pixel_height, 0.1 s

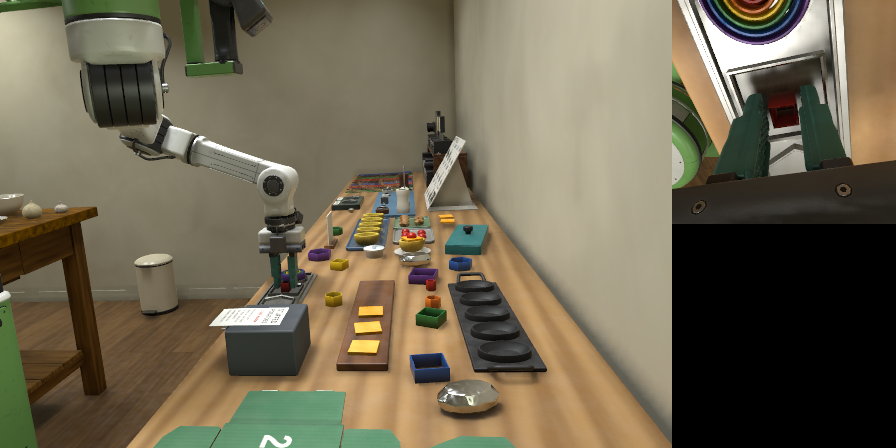R -137 359 1169, 0 100 0, 99 0 -15, 26. Base. Camera 386, -1 20 98, 100 6 0

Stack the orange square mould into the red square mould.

R284275041500500500500 B500500500
